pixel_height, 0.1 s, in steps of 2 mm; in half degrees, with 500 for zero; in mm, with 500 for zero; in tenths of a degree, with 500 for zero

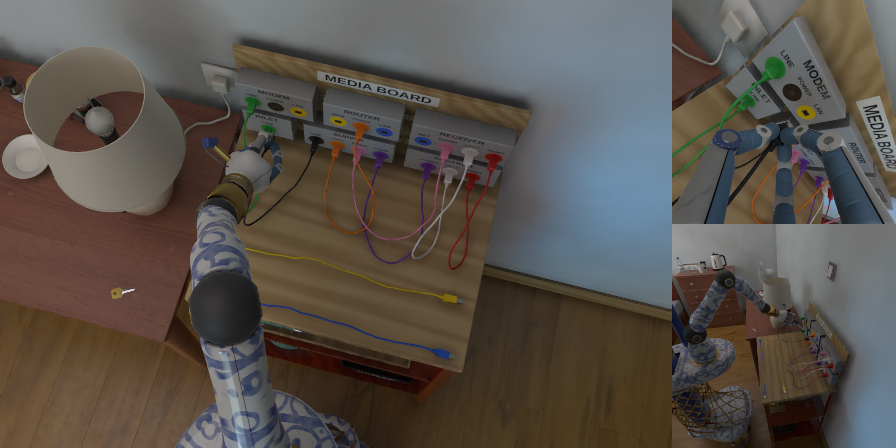R -136 1283 623, 28 50 82, 92 -39 -7, 5, tips 0 -14 146, 4 2 142, -12 7 146. Base. Camera 2248, 0 94 33, 100 0 0

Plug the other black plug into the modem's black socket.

R266129479498490501495t499513493i497498499m513486490 B500500500
